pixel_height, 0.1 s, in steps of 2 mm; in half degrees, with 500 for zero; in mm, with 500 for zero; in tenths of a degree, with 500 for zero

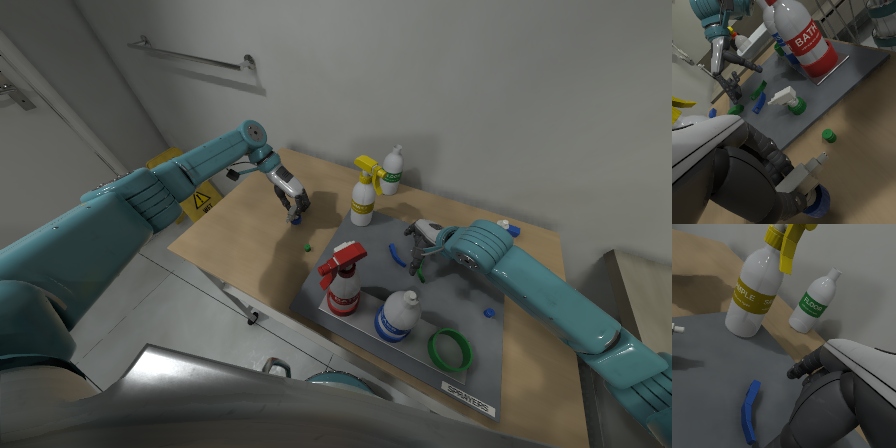R 192 500 308, -20 98 1, 8 0 100, 71, tips 15 -12 123, 15 105 124, 6 43 74. L -124 494 446, 0 100 1, -91 0 41, 13, tips 15 -32 124, 21 -60 126, 4 -59 125. Base. Camera 1397, 0 78 62, 100 0 0

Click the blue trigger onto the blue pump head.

R407247449500483501501t500499499i500501500m500500500 L293208452500500500487t501488496i500507498m500505498
